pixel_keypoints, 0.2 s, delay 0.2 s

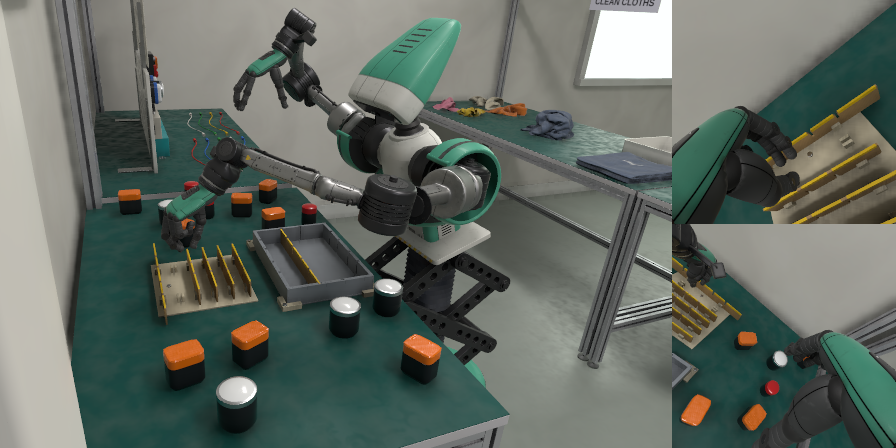R -186 -304 1298, -5 91 40, -89 14 -43, 96, tips 15 -12 123, 21 106 124, 4 106 125, -13 107 122, -28 104 102. L -317 41 1079, -5 92 39, 93 -10 36, 12, tips 15 -33 124, 24 -61 126, 7 -60 125, -10 -40 66, -22 -39 59. Camera 590, 5 -91 -40

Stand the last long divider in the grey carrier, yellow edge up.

R426248500448320500405323500 L316469488331547490312550487t500500500i500499500m500499500r500500500l501500500
